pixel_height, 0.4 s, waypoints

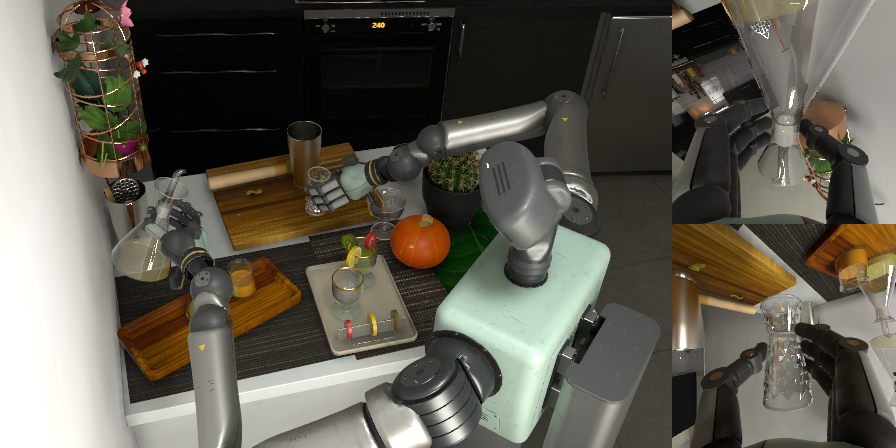R -22 1184 1459, -80 54 26, -31 -2 -95, 32, tips 0 -25 145, 23 21 146, 0 25 147, -23 22 146. L -326 1054 1221, -50 -1 86, -77 -44 -45, 29, tips 0 26 145, 23 -26 147, 0 -21 146, -23 -22 146. Base. Camera 1403, 1 66 75, 100 -2 0

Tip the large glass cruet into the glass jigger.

R318189219500500500485t500515496i500492498m500490497r500493498 L186186382486507531486t500477492i500512497m500511496r500512496 B500500500
